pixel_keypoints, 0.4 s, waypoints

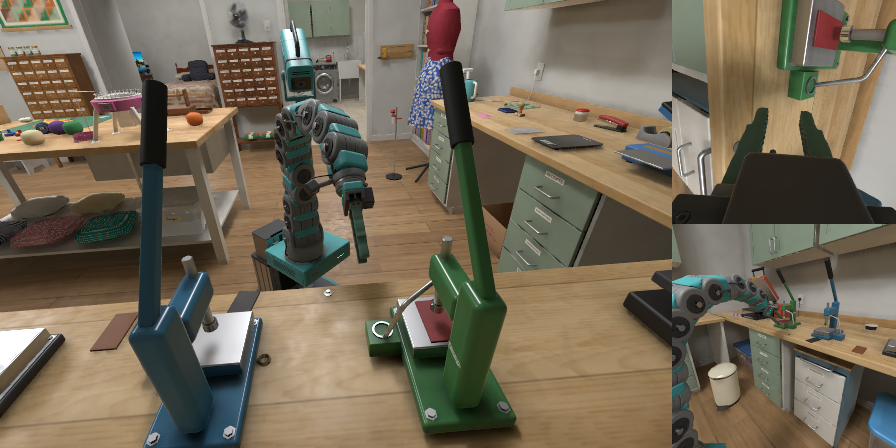R 51 58 601, 14 93 -35, 1 -36 -93, 32. Camera 1237, -5 -87 -50

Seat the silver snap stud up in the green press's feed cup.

R496460506511546520498543531
